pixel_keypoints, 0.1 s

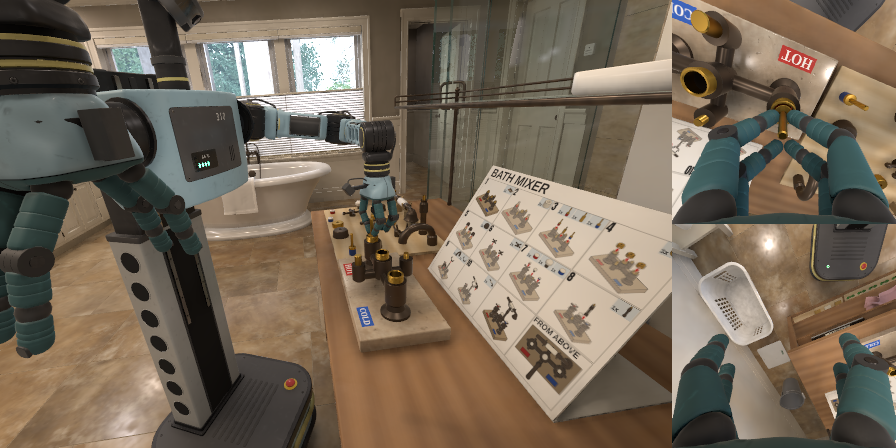R -180 40 243, 7 93 36, 29 -36 89, 112, tips 19 -66 131, 19 66 131, -19 66 131, -19 -66 131. L 105 10 747, 7 94 34, -45 -28 85, 7, tips 19 10 130, 19 -12 130, -19 -8 129, -19 8 129. Base. Camera 416, -7 -93 -36

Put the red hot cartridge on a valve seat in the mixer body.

R220339500179654500340523500 L540435500537502508546509493t500508500i500493500m500493502r500507502 B500500500
